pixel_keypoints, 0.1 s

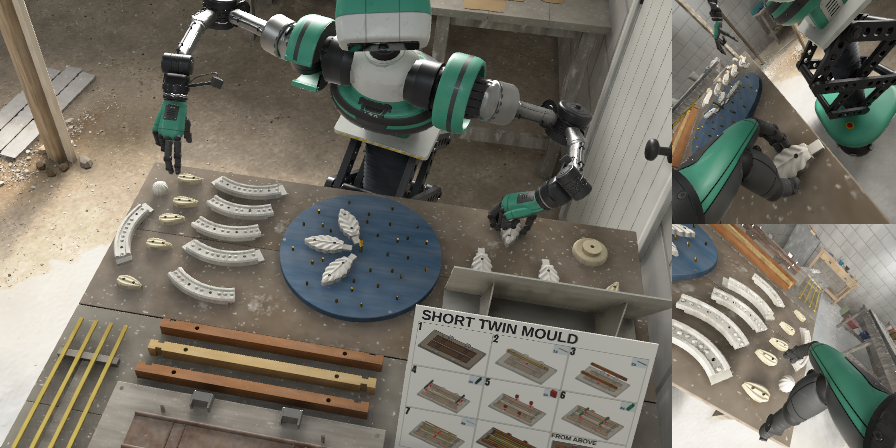R -388 -176 1813, -1 68 73, -17 72 -67, 96, tips 15 -12 123, 23 106 124, 6 106 125, -10 40 66, -21 39 60. L 428 6 1762, -1 68 74, 95 23 -20, 45, tips 15 -16 125, 24 -75 126, 7 -76 125, -10 -40 66, -21 -39 60. Base. Camera 1309, 1 -68 -73

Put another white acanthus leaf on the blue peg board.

R339338500t500500500i499500500m499500500r500500500l501499500 L682449499683505500662498498t501490498i499504499m499506499r500500498l500500498 B500500500
